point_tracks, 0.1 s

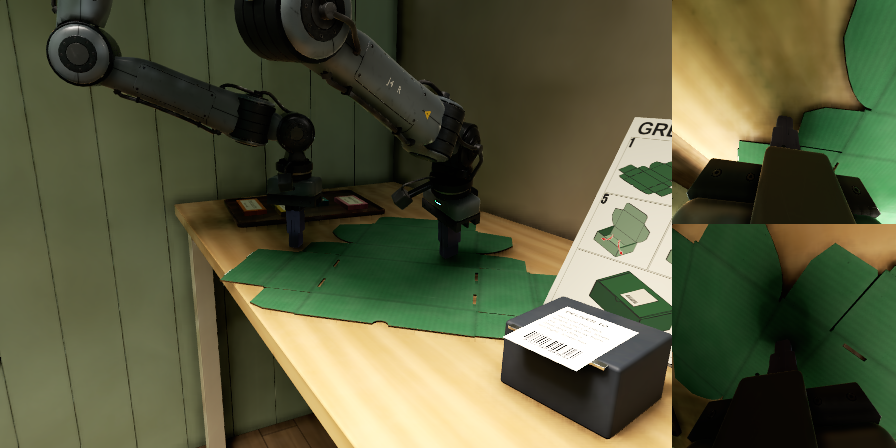R 201 44 915, 10 81 57, 46 47 -75, 0. L -78 30 1001, 0 96 28, 96 8 -27, 0. Base. Camera 322, 0 -96 -28
0: (449.7, 190.6, 0.846)
1: (444.4, 244.9, 0.923)
2: (451.4, 250.6, 0.908)
10: (293.6, 177.9, 0.967)
11: (299.9, 239.1, 0.998)
12: (290.3, 238.2, 1.003)
base: (0.000, 0.000, 0.000)

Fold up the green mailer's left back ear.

0: (449.1, 195.1, 0.848)
1: (443.8, 248.9, 0.925)
2: (450.8, 254.7, 0.910)
10: (293.6, 181.8, 0.969)
11: (299.9, 242.7, 1.000)
12: (290.3, 241.7, 1.005)
